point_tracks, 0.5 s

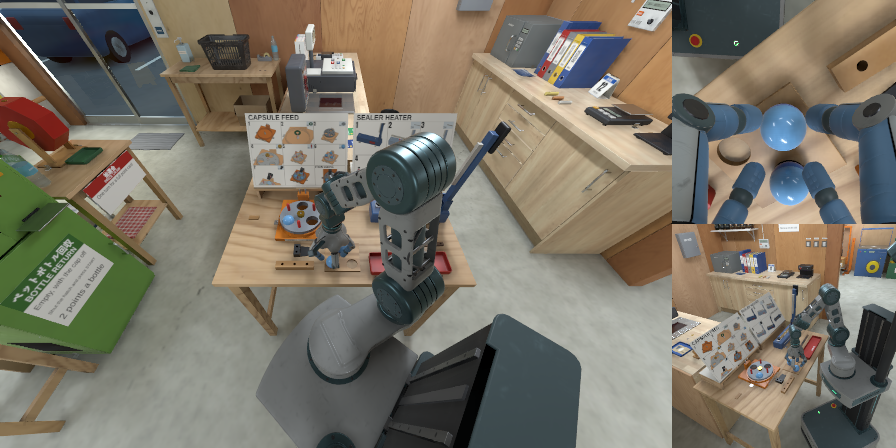R -12 110 790, 0 64 77, -17 -76 63, 55, tips 0 -37 157, 37 0 157, 0 37 157, -37 0 157. Base. Head -52 50. Camera 743, 0 -64 -77
0: (331.1, 233.6, 0.698)
1: (333.2, 263.4, 0.766)
2: (329.8, 245.4, 0.814)
3: (0.000, -0.037, 0.157)
4: (0.037, 0.000, 0.157)
5: (0.000, 0.037, 0.157)
6: (-0.037, 0.000, 0.157)
base: (0.000, 0.000, 0.000)
head: (-0.902, 0.874)

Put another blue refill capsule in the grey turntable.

0: (331.2, 238.4, 0.716)
1: (333.3, 267.0, 0.785)
2: (329.9, 249.3, 0.832)
4: (0.038, 0.000, 0.157)
6: (-0.038, 0.000, 0.157)
head: (-0.899, 0.873)
